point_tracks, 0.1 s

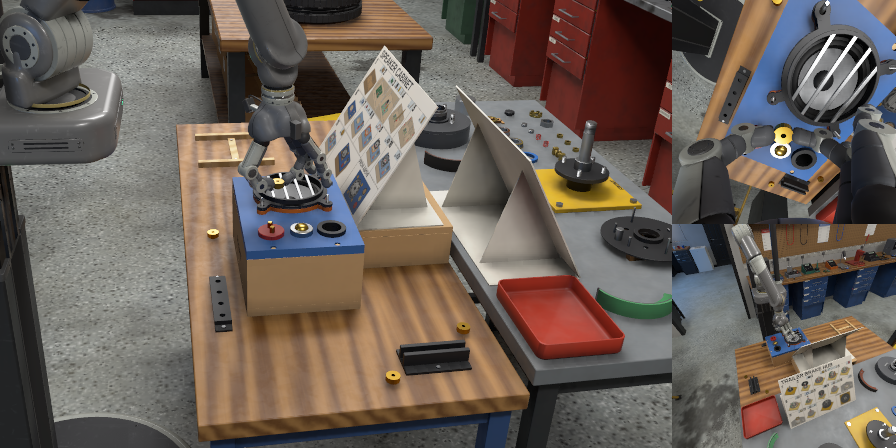R -112 -74 1588, -3 87 50, 79 -28 55, 19, tips 0 -23 157, 30 103 173, 0 19 159, -30 96 176. Base. Camera 1694, 5 -88 -47
0: (277.0, 126.9, 1.529)
1: (268.9, 187.1, 1.578)
2: (285.4, 181.9, 1.599)
3: (0.000, -0.023, 0.157)
4: (0.030, 0.103, 0.173)
5: (0.000, 0.019, 0.159)
6: (-0.030, 0.096, 0.176)
base: (0.000, 0.000, 0.000)

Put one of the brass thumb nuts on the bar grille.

0: (269.2, 115.2, 1.580)
1: (264.7, 172.7, 1.634)
2: (274.7, 169.6, 1.647)
3: (0.000, -0.017, 0.154)
4: (0.030, 0.108, 0.170)
5: (0.000, 0.010, 0.154)
6: (-0.030, 0.095, 0.176)
